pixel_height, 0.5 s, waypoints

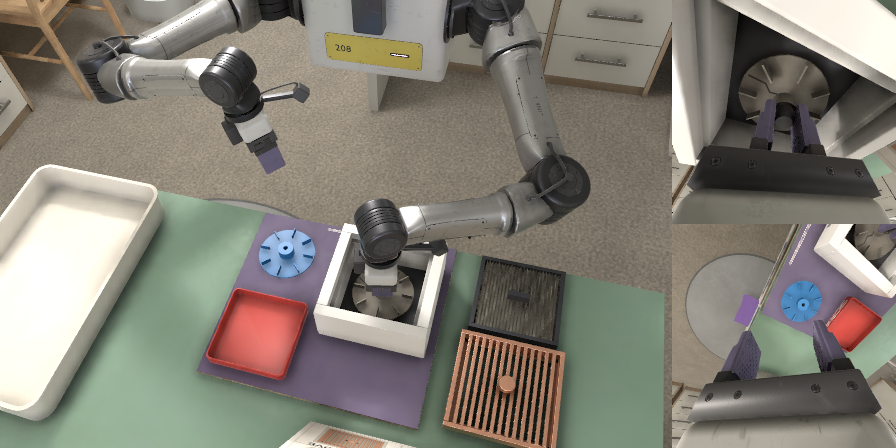R -194 832 772, 21 98 -8, 39 -16 -91, 66. L 4 991 580, 0 100 0, -6 0 -100, 22. Base. Camera 1062, -7 81 59, 100 8 0

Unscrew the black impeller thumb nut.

R266151230 L382282070500514500510 B500500500
